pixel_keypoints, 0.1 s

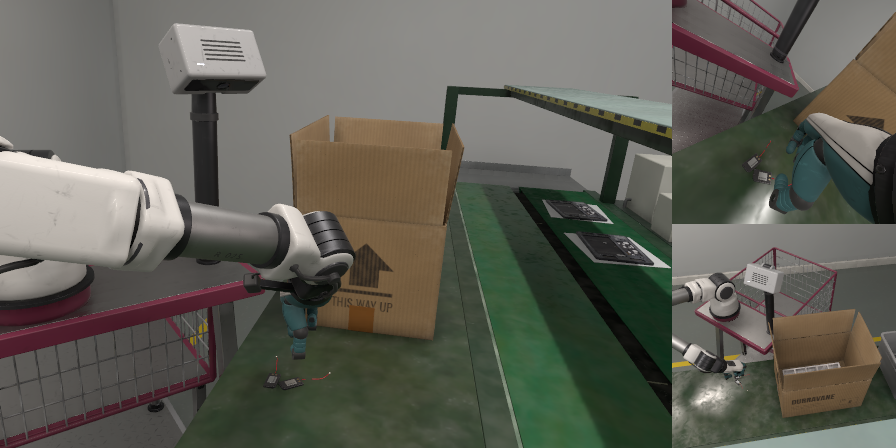R -64 190 785, -4 95 31, -18 -31 93, 20, tips 16 22 107, 17 72 107, 6 43 74, -10 40 66. Camera 496, 5 -95 -31

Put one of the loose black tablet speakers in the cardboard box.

R459573501459689503455671497t500500500i499500500m500500500r500500499
